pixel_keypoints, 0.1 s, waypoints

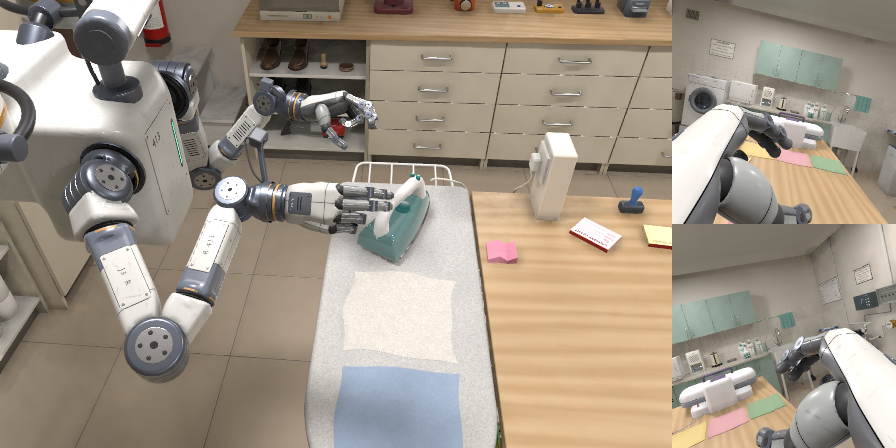R 59 -39 901, 89 4 46, 46 8 -89, 56, tips 15 12 124, 24 82 125, 6 82 125, -10 40 66, -21 39 60. L 42 -188 1161, 56 78 -29, -79 61 10, 56, tips 15 -12 124, 24 -82 126, 7 -82 125, -10 -40 66, -22 -39 60. Camera 1875, -2 -75 -66

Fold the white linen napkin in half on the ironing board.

R471464528522480530549476529t500499500i500500500m500500500r500501501l500500500 L485319487504402501535364496t500500500i500500500m500500500r500501500l500500499
